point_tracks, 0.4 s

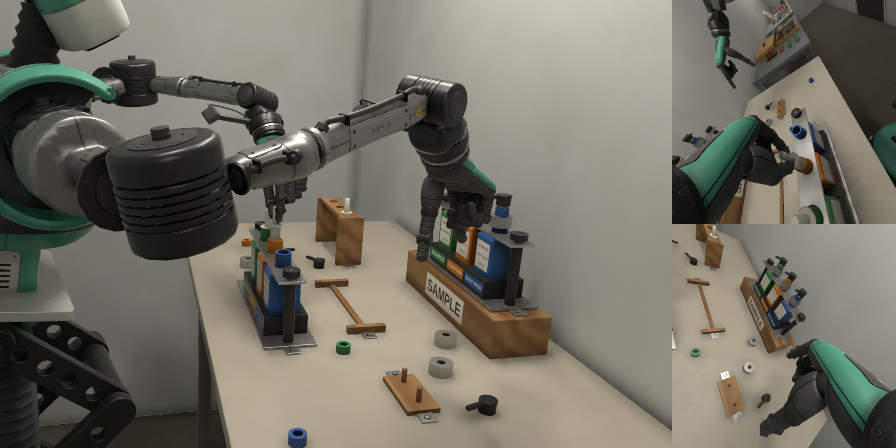R 145 26 888, -6 96 26, 59 -18 79, 71, tips 15 -12 123, 15 105 124, 6 43 75, -10 41 66, -21 39 59. L -107 -21 1178, -2 98 20, -53 -18 83, 0, tips 15 -37 124, 16 -60 126, 7 -44 69, -10 -41 61, -22 -40 55. Base. Camera 1293, 6 -96 -27
0: (452.2, 154.0, 0.857)
1: (426.7, 249.6, 0.852)
2: (457.8, 235.9, 0.924)
3: (0.015, -0.012, 0.123)
4: (0.015, 0.105, 0.124)
5: (0.006, 0.043, 0.075)
6: (-0.010, 0.041, 0.066)
7: (-0.021, 0.039, 0.059)
10: (275.0, 144.0, 1.153)
11: (272.4, 210.6, 1.186)
12: (277.5, 212.5, 1.169)
13: (0.015, -0.037, 0.124)
14: (0.016, -0.060, 0.126)
15: (0.007, -0.044, 0.069)
16: (-0.010, -0.041, 0.061)
17: (-0.022, -0.040, 0.055)
base: (0.000, 0.000, 0.000)

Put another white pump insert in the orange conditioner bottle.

0: (452.2, 153.8, 0.857)
1: (426.6, 249.4, 0.851)
2: (457.8, 235.7, 0.924)
5: (0.006, 0.043, 0.074)
6: (-0.010, 0.041, 0.065)
7: (-0.021, 0.038, 0.059)
10: (274.5, 159.6, 1.160)
11: (272.1, 225.3, 1.193)
12: (277.2, 227.4, 1.176)
13: (0.015, -0.042, 0.123)
14: (0.016, -0.057, 0.125)
15: (0.006, -0.044, 0.069)
16: (-0.011, -0.042, 0.061)
17: (-0.021, -0.040, 0.055)
